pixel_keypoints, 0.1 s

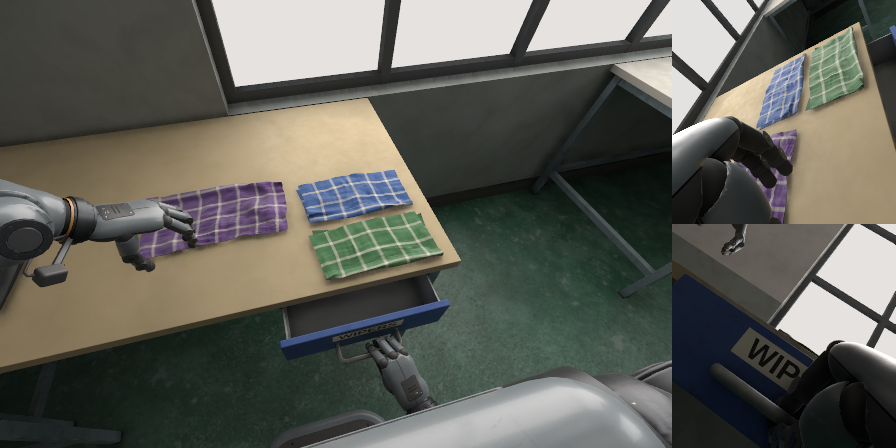R 85 282 679, -38 -22 90, -26 -91 -33, 0, tips 17 42 122, 24 53 126, 6 49 122, -13 47 121. L -299 49 539, 3 58 81, -72 58 -38, 59, tips 17 -9 124, 27 -85 125, 6 -85 125, -16 -85 121. Base. Head -14 52. Camera 1351, 0 -60 -80

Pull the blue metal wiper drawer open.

R572765471541709475539698475t503522489i498479491m500497498r500500500 L293477498310562496354519500t500500500i500500500m500501500r500500500 B500500500 E500500
